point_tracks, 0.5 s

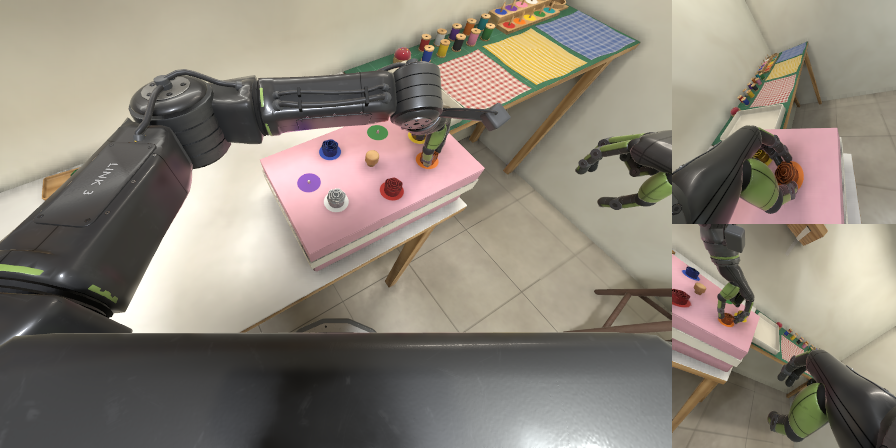R 417 -64 428, -1 22 98, -26 -94 21, 43, tips 15 18 124, 24 76 125, 6 76 125, -10 40 66, -21 39 59. L 195 -144 552, 17 52 84, -45 80 -40, 26, tips 14 -26 124, 23 -66 125, 6 -68 125, -10 -43 56, -22 -42 51. Base. Head 0 62. Camera 566, 0 -47 -88
0: (697.6, 144.5, 0.311)
1: (606.8, 201.1, 0.421)
2: (588.5, 164.9, 0.434)
3: (0.015, 0.018, 0.124)
4: (0.024, 0.076, 0.125)
5: (0.006, 0.076, 0.125)
6: (-0.010, 0.040, 0.066)
7: (-0.021, 0.039, 0.059)
10: (439.7, 100.0, 0.451)
11: (426.8, 160.6, 0.542)
12: (433.8, 145.1, 0.561)
13: (0.014, -0.026, 0.124)
14: (0.023, -0.066, 0.125)
15: (0.006, -0.068, 0.125)
16: (-0.010, -0.043, 0.056)
17: (-0.022, -0.042, 0.051)
base: (0.000, 0.000, 0.000)
head: (-0.002, 1.080)

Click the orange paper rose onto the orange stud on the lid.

0: (696.9, 144.0, 0.311)
1: (606.5, 200.7, 0.422)
2: (588.1, 164.4, 0.435)
7: (-0.021, 0.040, 0.059)
10: (440.1, 99.5, 0.450)
11: (428.1, 158.0, 0.544)
12: (433.0, 147.2, 0.557)
13: (0.014, -0.033, 0.123)
14: (0.023, -0.063, 0.124)
15: (0.006, -0.064, 0.124)
17: (-0.021, -0.041, 0.051)
